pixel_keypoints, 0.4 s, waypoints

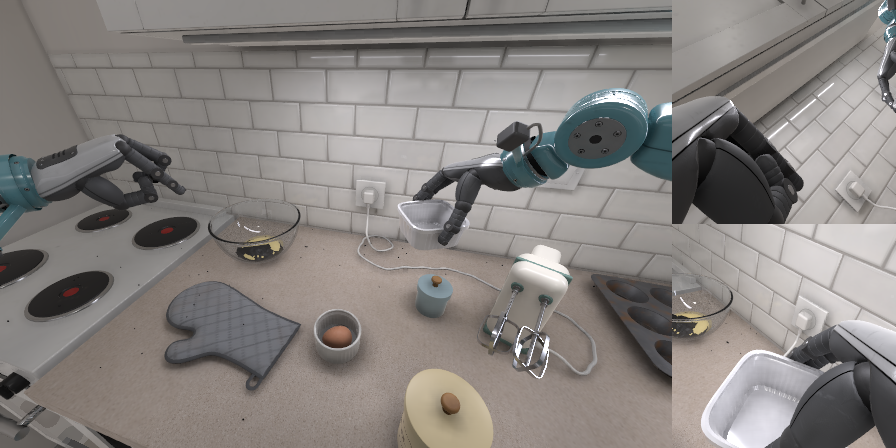R 160 -8 435, -47 78 41, -13 -52 84, 89, tips 16 -6 124, 21 100 125, 4 96 125. L -240 -53 384, 59 27 76, -54 83 12, 0, tips 21 -44 80, 17 -48 124, 6 -43 75. Base. Head 0 31. Camera 466, 0 -85 -52

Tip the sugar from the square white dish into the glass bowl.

R642396498607514514582471485t501536501i499476503m500481498 L227386498337454498343438499t500500501i500500500m499500500 B462389478
